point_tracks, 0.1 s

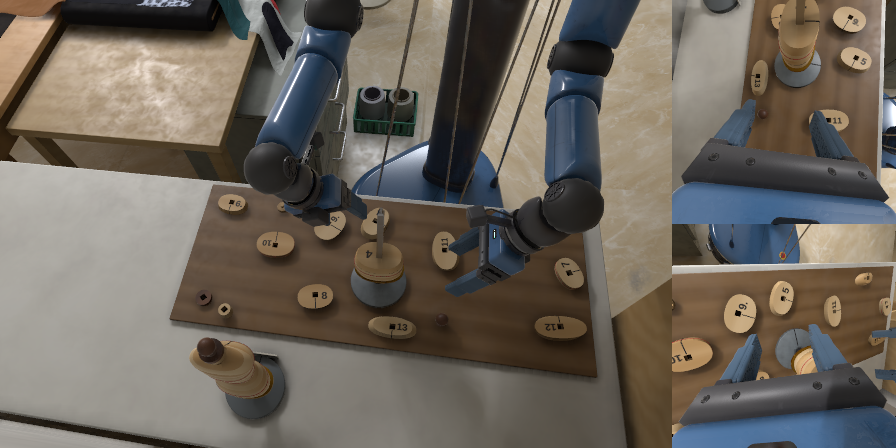R 13 -19 868, 48 27 83, 88 -15 -46, 66. L 208 75 807, -51 45 73, 21 -76 61, 75. Base. Camera 891, -6 -48 -88
0: (307.3, 191.3, 0.768)
1: (321.8, 216.5, 0.888)
2: (363.1, 209.0, 0.848)
10: (511.9, 237.1, 0.719)
11: (458.0, 244.9, 0.836)
12: (454.9, 290.6, 0.777)
base: (0.000, 0.000, 0.000)

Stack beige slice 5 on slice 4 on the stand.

0: (331.9, 183.8, 0.774)
1: (327.2, 217.7, 0.889)
2: (370.0, 201.4, 0.878)
10: (512.2, 237.1, 0.719)
11: (458.2, 244.8, 0.836)
12: (455.1, 290.5, 0.777)
